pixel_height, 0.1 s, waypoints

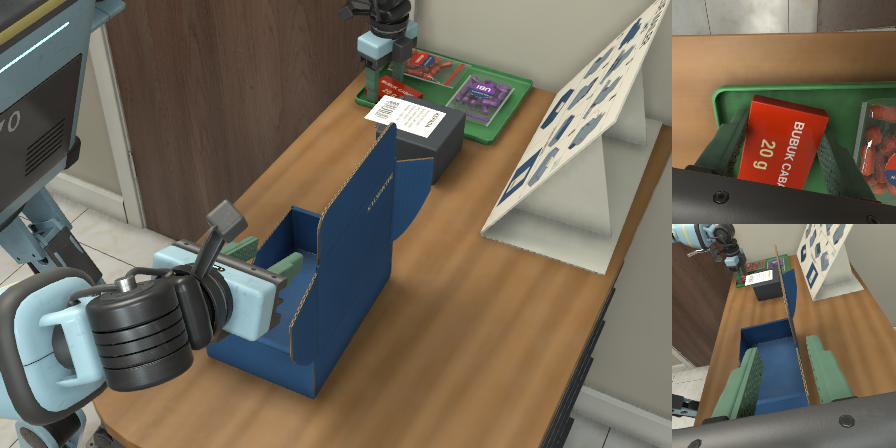R -66 605 606, 41 41 81, 89 0 -45, 40. L 89 905 1350, -1 100 1, 69 -1 73, 59. Base. Camera 923, 0 68 73, 100 0 0

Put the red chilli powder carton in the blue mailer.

R269256318 L385077037500500500498 B500500500
